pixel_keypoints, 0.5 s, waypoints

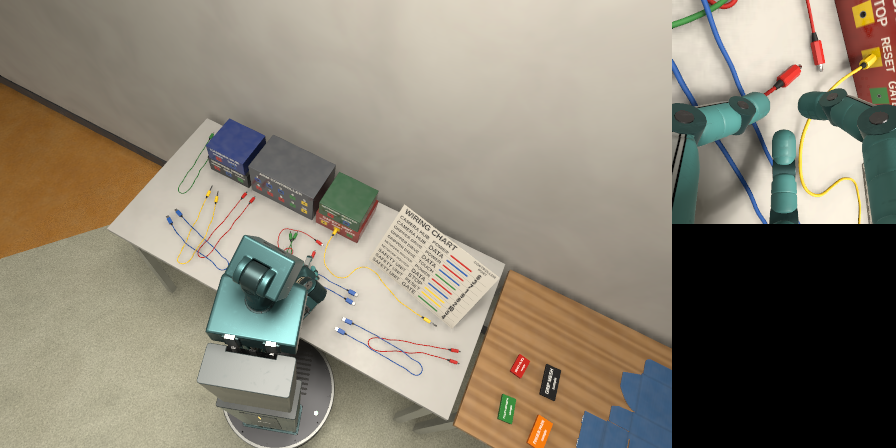R -107 160 1713, 14 -37 92, 94 -23 -23, 24, tips 0 -21 152, 18 10 153, -18 10 152. Base. Camera 2449, 8 -46 -88

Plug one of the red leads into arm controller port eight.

R466564522472542518479541518t500500500m500500501
